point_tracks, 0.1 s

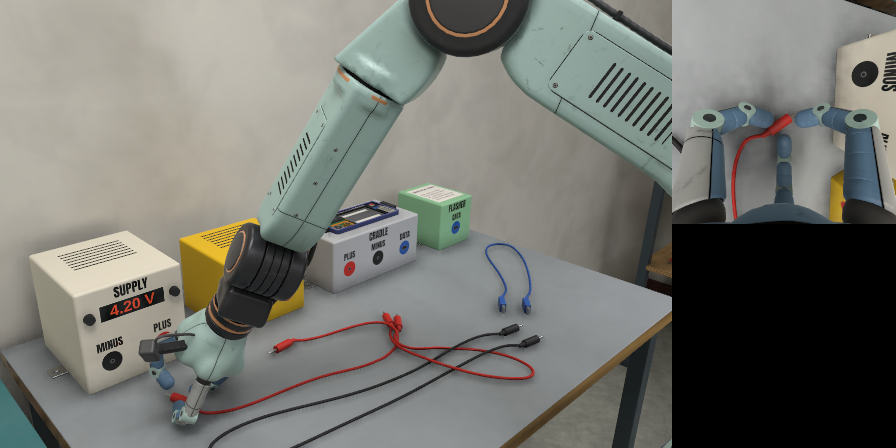R -205 226 819, -50 73 46, -12 -59 80, 27, tips 0 -21 132, 19 11 132, -19 11 133. Base. Camera 514, 0 -93 -36
0: (215.9, 336.6, 0.764)
1: (176.1, 411.0, 0.800)
2: (179.0, 381.7, 0.838)
3: (0.000, -0.021, 0.132)
4: (0.019, 0.011, 0.132)
5: (-0.019, 0.011, 0.133)
base: (0.000, 0.000, 0.000)

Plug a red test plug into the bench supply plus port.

0: (216.5, 340.7, 0.766)
1: (176.4, 414.5, 0.802)
2: (179.4, 385.2, 0.840)
4: (0.018, 0.010, 0.132)
